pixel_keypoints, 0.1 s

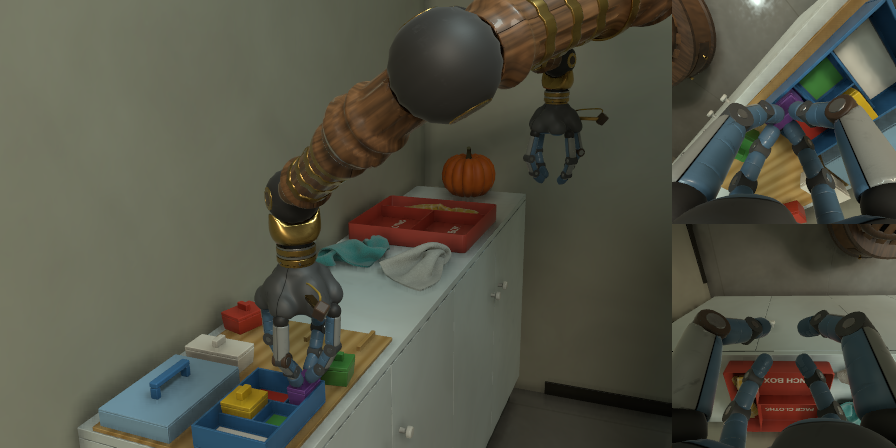R 544 -124 1850, 4 95 29, -94 13 -31, 51, tips 0 -35 179, 35 0 179, 0 35 179, -35 0 179. L -51 228 1151, 4 96 29, -43 28 -86, 23, tips 0 21 178, 14 0 179, 0 -21 179, -13 0 179. Base. Camera 1391, -4 -96 -29

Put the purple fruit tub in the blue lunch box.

R716354500727422501701427499t500500500i500500500m500501500r500500500 L462615501462726506471715495t500492496i487500492m501512494r512500493 B500500500
